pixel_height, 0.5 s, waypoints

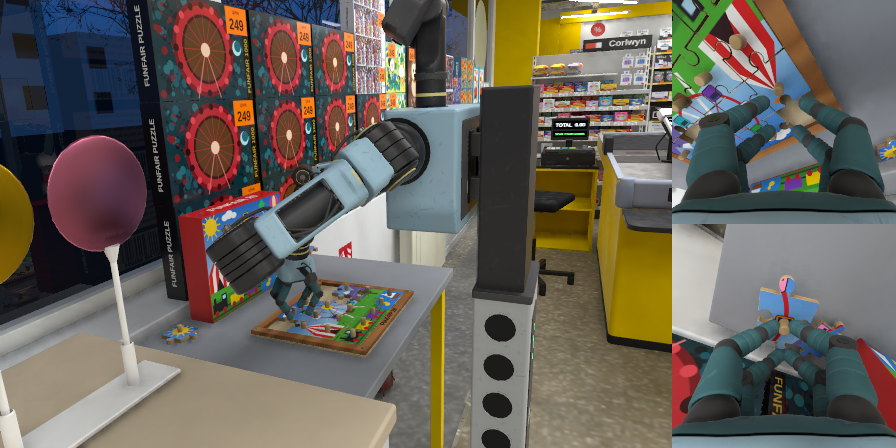R -143 451 1534, -14 99 -1, 10 1 -100, 7, tips 19 -11 130, 19 12 131, -19 5 131, -19 -6 130. L -111 460 1043, -7 99 12, -89 0 -46, 29, tips 18 23 131, 19 -22 131, -19 -17 131, -19 17 131. Base. Camera 518, -1 25 97, 100 5 0

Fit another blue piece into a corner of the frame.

R312254073500372500493t500508497i500487494m500488494r500512494 L253306066500552501504t500502500i500498500m500494501r500506501 B500500500
